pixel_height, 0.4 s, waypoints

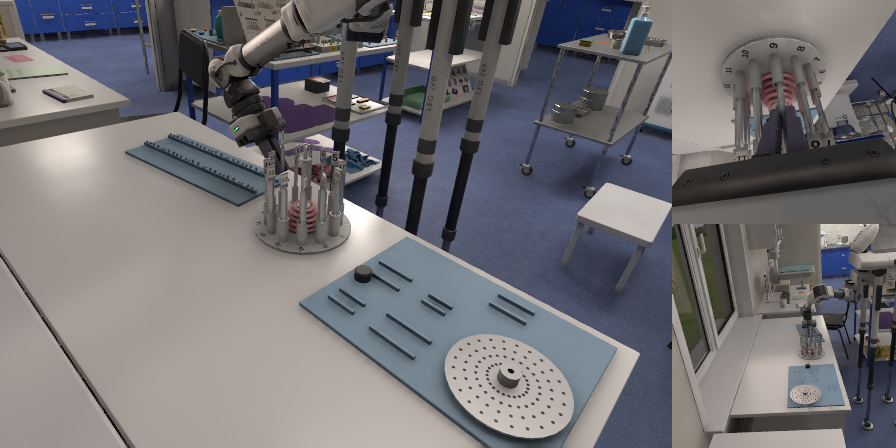R -89 417 877, 52 76 -38, 58 0 81, 8. Base. Camera 529, 4 53 85, 100 -7 0

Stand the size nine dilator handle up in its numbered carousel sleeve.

R280180081500500500492 B500500500
